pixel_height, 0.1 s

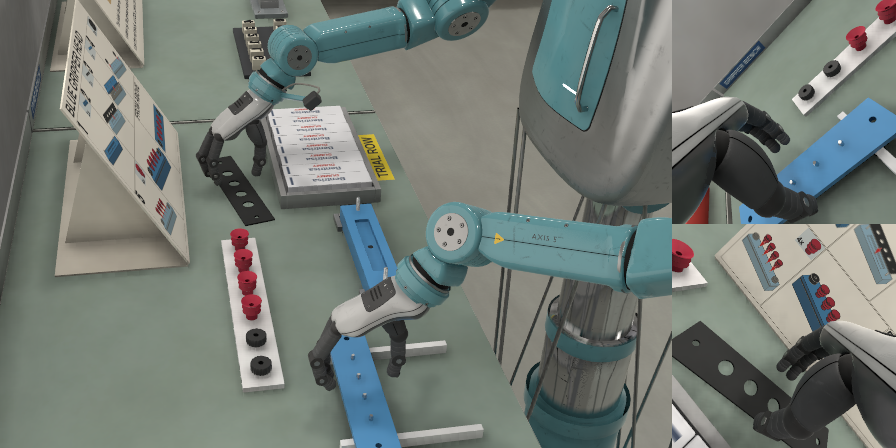R -142 773 1352, 0 100 0, -92 0 -40, 52, tips 15 13 125, 21 80 125, 4 80 125. L 52 753 849, 0 100 0, 98 0 18, 64, tips 15 -7 125, 21 -86 126, 4 -86 125. Base. Camera 805, 2 54 84, 100 -3 0

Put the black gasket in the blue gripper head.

R235174028500500500503t500498500i500502500m500502500 L360369052500500500501t500500500m500500500
